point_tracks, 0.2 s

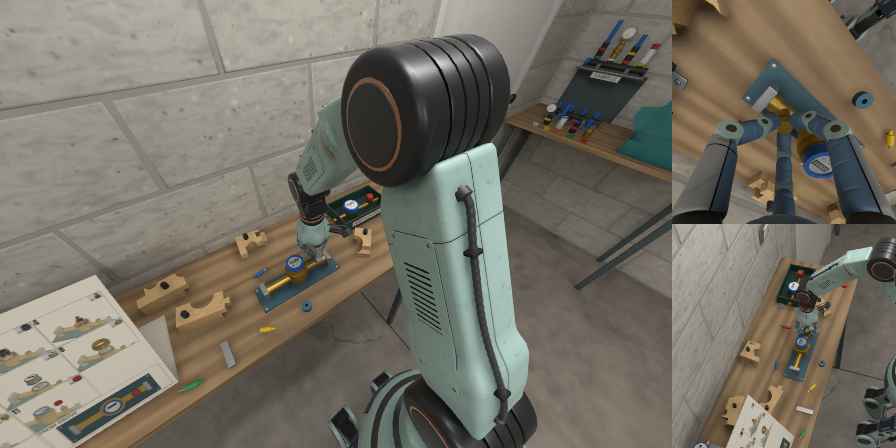R -59 86 710, 0 68 73, -68 54 -50, 12, tips 0 -14 146, 13 8 146, -12 7 146. Base. Camera 655, 0 -69 -73
0: (312.2, 224.8, 0.623)
1: (319.0, 249.0, 0.719)
2: (311.1, 255.6, 0.702)
3: (0.000, -0.014, 0.146)
4: (0.013, 0.008, 0.146)
5: (-0.012, 0.007, 0.146)
base: (0.000, 0.000, 0.000)

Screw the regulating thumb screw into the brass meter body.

0: (312.4, 226.5, 0.627)
1: (317.6, 251.6, 0.720)
2: (312.7, 255.6, 0.710)
3: (0.000, -0.002, 0.140)
4: (-0.002, -0.002, 0.137)
5: (0.004, -0.002, 0.137)
